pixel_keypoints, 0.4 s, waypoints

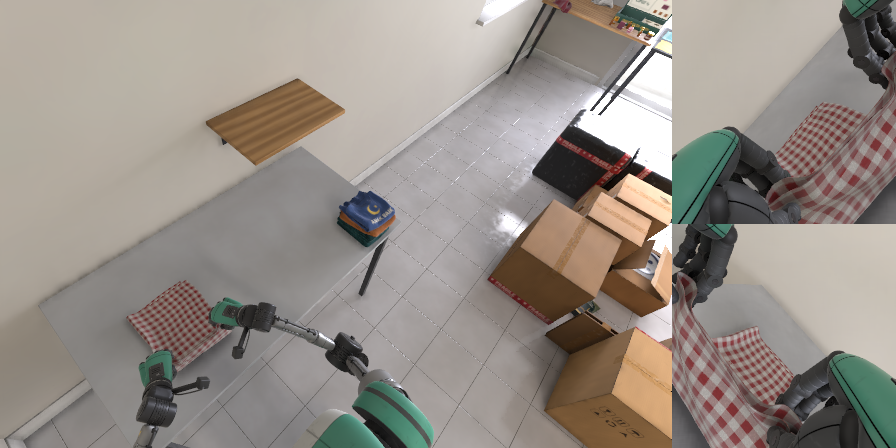R -348 306 1055, -31 50 81, -89 -46 -6, 0, tips 16 41 123, 21 56 125, 4 57 125, -12 52 122, -28 54 109. L -461 396 970, -21 40 89, 40 87 -30, 0, tips 16 -41 122, 21 -56 125, 4 -55 124, -13 -52 122, -27 -54 109. Base. Camera 1225, 11 -58 -80

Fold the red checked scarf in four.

R387631500389652501381646500t500503499i500497499m500499499r500500500l500501500 L325706500336717499334702501t500497499i501502499m500500499r500500500l500501500 B526499500
